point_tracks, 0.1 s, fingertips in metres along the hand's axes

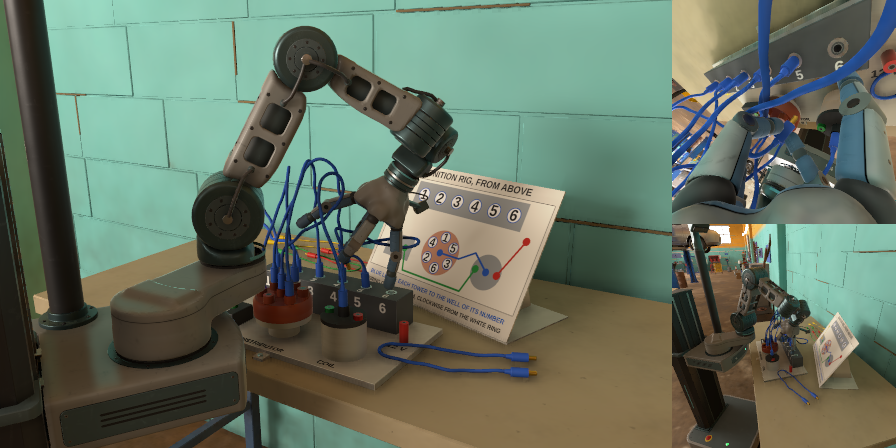R 20 52 1204, -55 77 32, -17 27 -95, 9, tips 0 -14 157, 97 0 156, 0 14 157, -98 0 155. Base. Camera 529, -2 -96 -27
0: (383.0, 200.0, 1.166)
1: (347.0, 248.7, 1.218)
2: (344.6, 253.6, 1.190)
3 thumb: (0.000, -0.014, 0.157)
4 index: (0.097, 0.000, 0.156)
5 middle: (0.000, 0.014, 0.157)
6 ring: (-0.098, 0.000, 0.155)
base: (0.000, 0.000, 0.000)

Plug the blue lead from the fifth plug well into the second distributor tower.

0: (377.0, 202.3, 1.166)
1: (339.5, 250.6, 1.214)
2: (337.8, 254.0, 1.195)
3 thumb: (0.000, 0.005, 0.146)
5 middle: (0.000, -0.014, 0.139)
